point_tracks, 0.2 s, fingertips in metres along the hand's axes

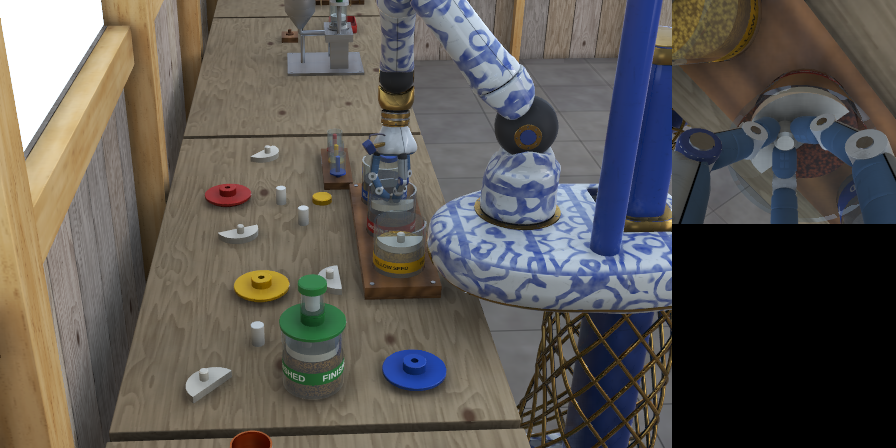R 122 -62 1923, -1 96 27, -36 -26 90, 10, tips 0 -12 146, 11 7 147, -11 7 146. Base. Camera 1749, 0 -88 -47
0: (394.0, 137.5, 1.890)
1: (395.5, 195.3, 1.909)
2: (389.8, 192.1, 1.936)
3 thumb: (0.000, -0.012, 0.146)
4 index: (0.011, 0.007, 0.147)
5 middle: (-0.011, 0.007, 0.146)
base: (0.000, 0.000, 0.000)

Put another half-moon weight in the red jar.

0: (394.0, 139.4, 1.892)
1: (394.5, 196.6, 1.915)
2: (390.5, 194.4, 1.934)
3 thumb: (0.000, 0.003, 0.138)
4 index: (-0.008, -0.005, 0.135)
5 middle: (0.007, -0.004, 0.134)
